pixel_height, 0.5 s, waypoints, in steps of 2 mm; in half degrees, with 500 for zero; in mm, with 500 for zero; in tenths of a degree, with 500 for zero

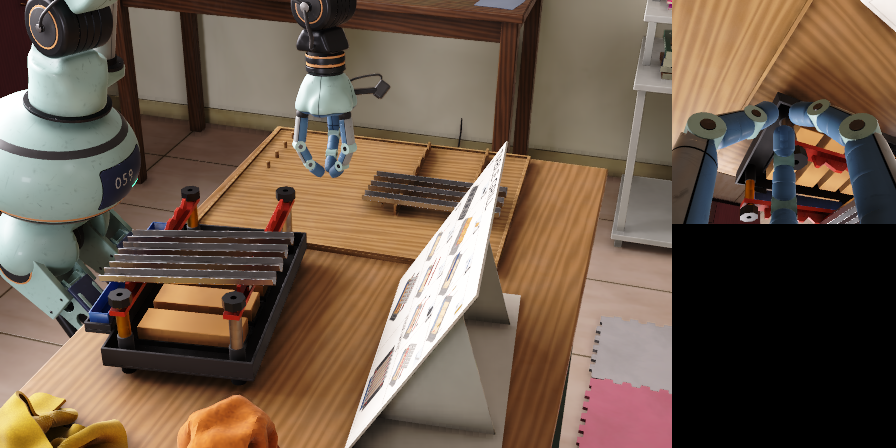R -16 650 1359, 2 99 -13, -23 -12 -96, 11, tips 0 -14 147, 12 7 146, -12 7 146. Base. Camera 1585, 0 48 87, 100 1 0

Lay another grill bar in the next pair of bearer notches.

R406151449503506503500t500500500i500500500m501500500 B500500500
